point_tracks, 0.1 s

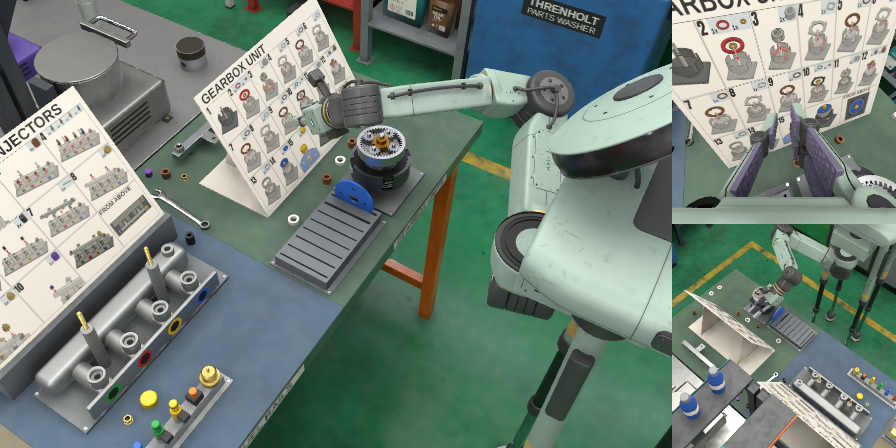R -65 -216 1435, -45 -5 89, 80 -46 38, 16. Base. Camera 1143, -1 -64 -77
0: (329.0, 112.2, 1.328)
1: (295.9, 121.1, 1.428)
2: (310.4, 113.9, 1.442)
base: (0.000, 0.000, 0.000)

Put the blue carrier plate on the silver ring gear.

0: (329.9, 111.9, 1.326)
1: (296.5, 120.8, 1.426)
2: (311.0, 113.6, 1.440)
base: (-0.039, -0.001, -0.002)
